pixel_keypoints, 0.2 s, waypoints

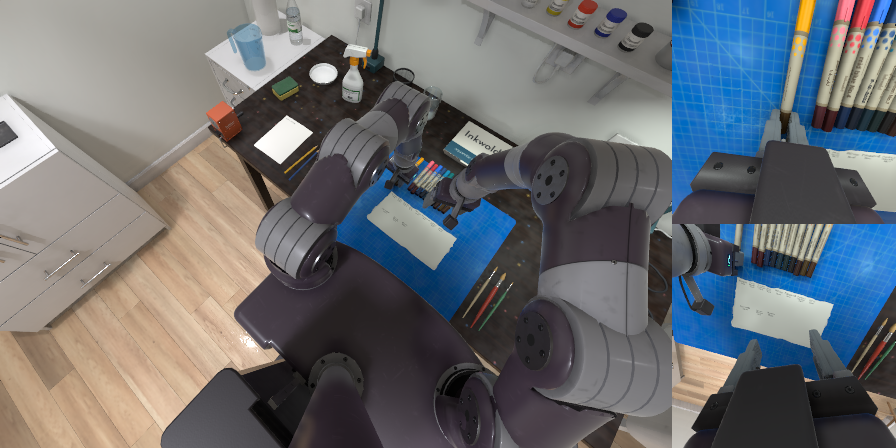R 285 -47 775, -5 24 97, 96 29 -2, 70. L 224 -153 1016, 10 29 95, 71 65 -27, 13. Camera 895, 0 -39 -92

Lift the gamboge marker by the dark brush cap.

R621446506585463504614474507 L567405483564433487560429483
